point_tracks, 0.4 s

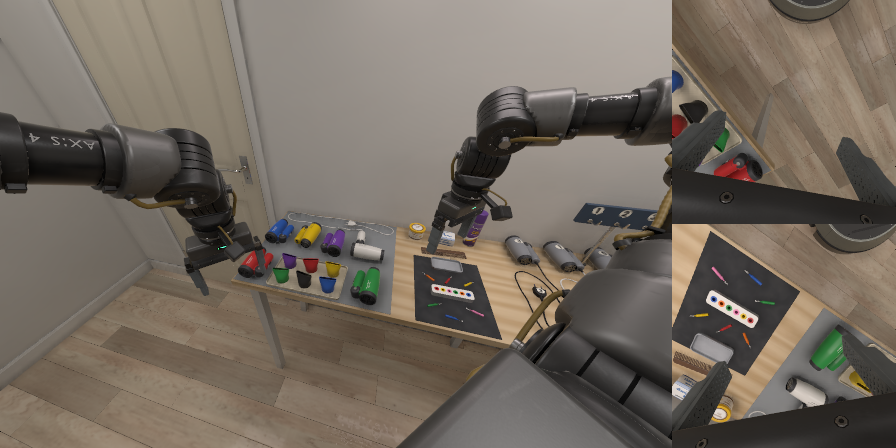R 278 39 556, -2 80 59, -86 29 -42, 110. L -224 118 495, 0 81 58, -86 29 -41, 110. Camera 643, 0 -81 -58
0: (464.6, 196.5, 0.485)
1: (463.3, 230.7, 0.584)
2: (429.4, 247.7, 0.529)
10: (217.2, 233.7, 0.425)
11: (201.1, 288.6, 0.468)
12: (263.0, 265.5, 0.522)

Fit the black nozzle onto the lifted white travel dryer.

0: (460.9, 196.7, 0.508)
1: (451.1, 224.8, 0.623)
2: (422.2, 241.9, 0.559)
10: (217.4, 233.7, 0.426)
11: (201.3, 288.5, 0.469)
12: (263.2, 265.4, 0.522)
